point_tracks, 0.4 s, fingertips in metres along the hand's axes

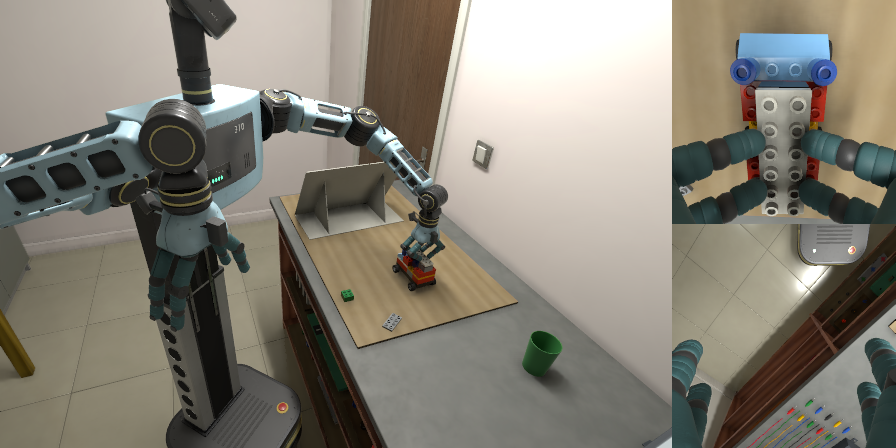R -188 88 536, -4 84 53, 46 -46 76, 112, tips 19 -66 131, 19 66 131, -19 66 131, -19 -66 131. L 273 110 1216, -5 84 54, 92 -18 36, 20, tips 18 18 108, 19 -19 108, -19 -19 108, -19 18 108. Base. Camera 1702, 4 -85 -53
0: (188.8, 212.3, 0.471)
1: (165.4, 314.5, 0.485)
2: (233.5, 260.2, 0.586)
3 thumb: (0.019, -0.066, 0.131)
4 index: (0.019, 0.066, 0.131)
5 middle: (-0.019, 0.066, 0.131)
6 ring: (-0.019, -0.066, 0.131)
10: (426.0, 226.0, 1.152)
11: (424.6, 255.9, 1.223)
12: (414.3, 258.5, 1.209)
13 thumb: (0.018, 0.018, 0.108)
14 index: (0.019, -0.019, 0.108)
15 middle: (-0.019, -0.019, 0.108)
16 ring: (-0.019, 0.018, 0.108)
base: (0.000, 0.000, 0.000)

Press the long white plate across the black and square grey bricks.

0: (187.6, 212.9, 0.471)
1: (164.2, 315.3, 0.485)
2: (232.6, 260.8, 0.585)
10: (425.3, 230.4, 1.160)
11: (422.1, 260.3, 1.228)
12: (415.6, 262.0, 1.219)
13 thumb: (0.018, 0.016, 0.107)
14 index: (0.019, -0.015, 0.107)
15 middle: (-0.019, -0.016, 0.106)
16 ring: (-0.019, 0.015, 0.107)
